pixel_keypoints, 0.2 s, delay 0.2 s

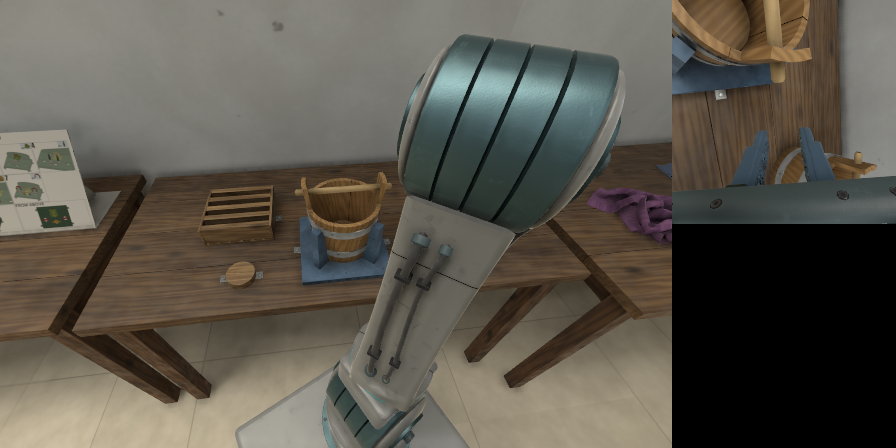R 202 -111 696, -21 13 97, -9 -99 11, 30. Base. Camera 678, 0 -70 -71

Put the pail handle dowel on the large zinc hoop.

R652396449615439458613408458 B500500500
